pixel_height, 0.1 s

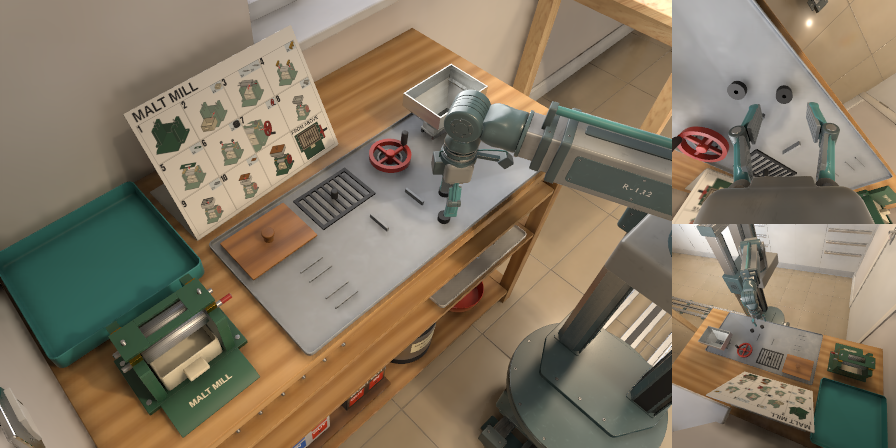R 228 897 750, 0 100 0, 0 0 -100, 58. Base. Camera 970, -1 79 61, 100 1 0

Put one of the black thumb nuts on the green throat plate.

R447202060500500500485 B500500500
